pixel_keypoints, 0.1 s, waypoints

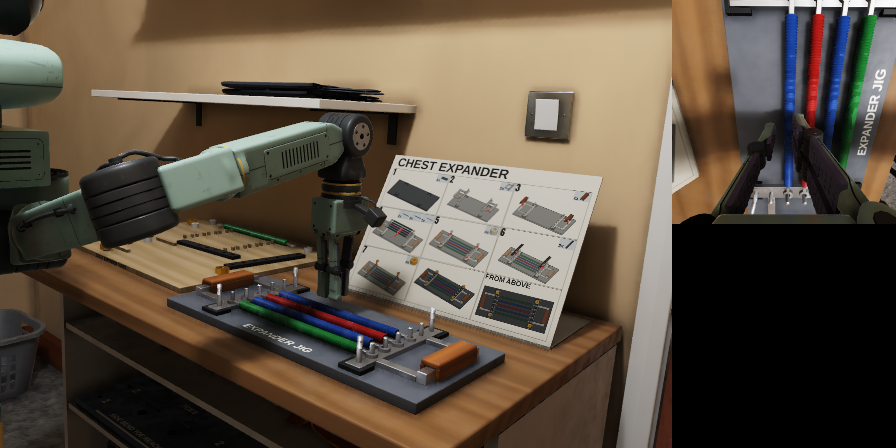R 0 102 1001, -5 98 19, -66 11 -74, 20. Base. Camera 354, 5 -98 -19

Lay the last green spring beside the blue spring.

R498473559503572559486578558 B500500500
